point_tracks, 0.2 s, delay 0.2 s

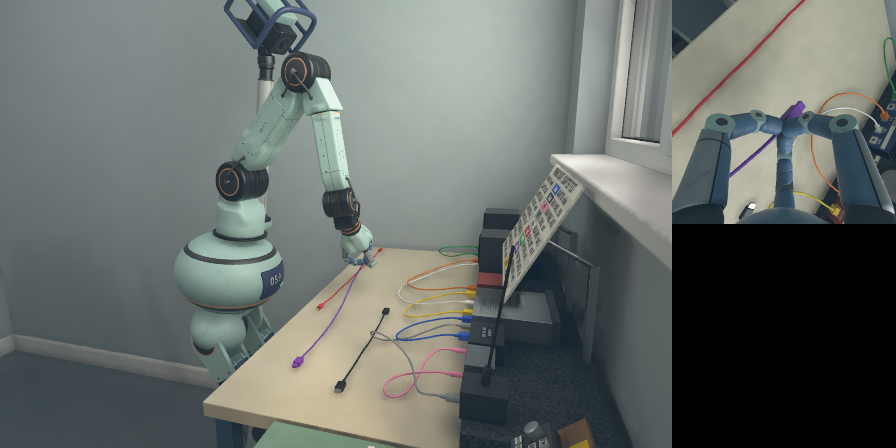R 91 117 1372, 32 69 65, 94 -28 -17, 1, tips 0 -10 132, 5 3 130, -8 6 132. Base. Camera 487, -3 -98 -21
0: (353.4, 235.0, 1.294)
1: (361.9, 262.9, 1.374)
2: (368.7, 261.0, 1.370)
3: (0.000, -0.010, 0.132)
4: (0.005, 0.003, 0.130)
5: (-0.008, 0.006, 0.132)
base: (0.000, 0.000, 0.000)

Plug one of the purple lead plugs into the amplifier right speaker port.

0: (362.4, 225.9, 1.375)
1: (375.8, 252.5, 1.447)
2: (381.6, 251.3, 1.438)
3: (0.000, -0.004, 0.128)
4: (0.000, 0.000, 0.126)
5: (-0.001, 0.000, 0.127)
base: (0.000, 0.000, -0.001)
